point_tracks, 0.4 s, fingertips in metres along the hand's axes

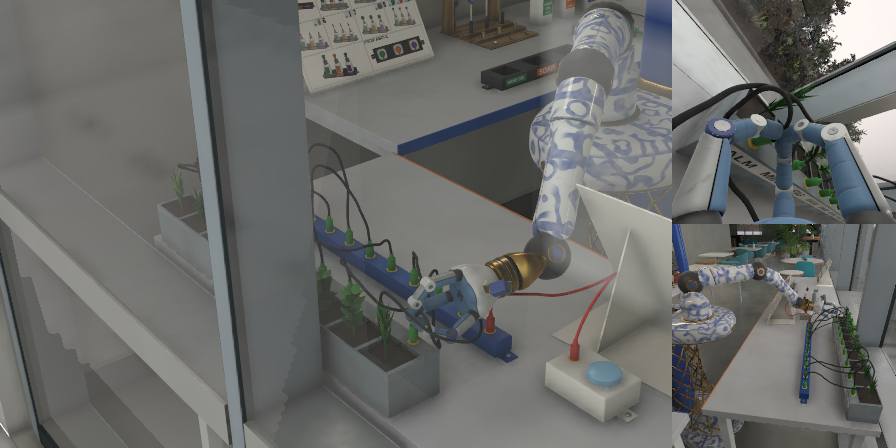R 111 142 1621, -88 36 -30, -47 -77 44, 0, tips 0 -10 131, -1 2 132, -8 5 132. Base. Camera 1013, -5 -88 -47
0: (476.0, 287.0, 1.657)
1: (412.1, 322.8, 1.617)
2: (405.5, 312.1, 1.625)
3 thumb: (0.000, -0.010, 0.131)
4 index: (-0.001, 0.002, 0.132)
5 middle: (-0.008, 0.005, 0.132)
base: (0.000, 0.000, 0.000)

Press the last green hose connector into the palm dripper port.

0: (475.8, 293.8, 1.664)
1: (415.3, 334.9, 1.619)
2: (402.5, 313.9, 1.636)
3 thumb: (0.000, 0.009, 0.116)
4 index: (-0.024, -0.014, 0.103)
5 middle: (0.014, -0.008, 0.107)
